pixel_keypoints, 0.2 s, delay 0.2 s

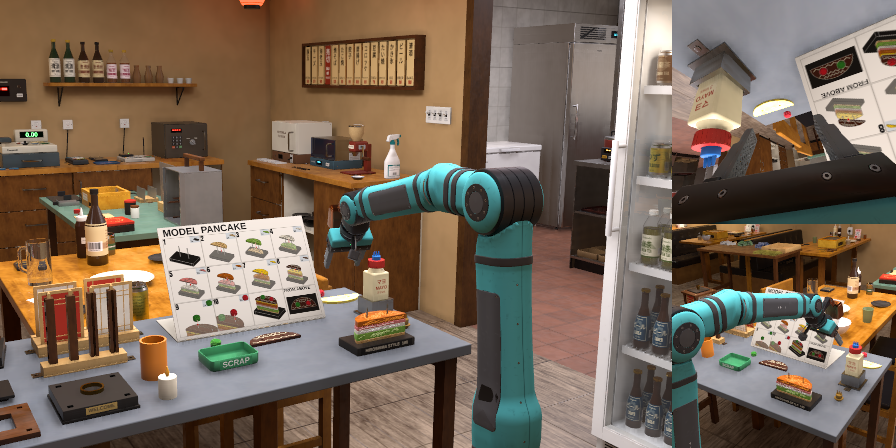R 17 103 2008, -19 66 73, -95 6 -31, 76. Base. Camera 645, 1 -98 -19

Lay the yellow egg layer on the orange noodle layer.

R530493544521531542498539524 B500500500
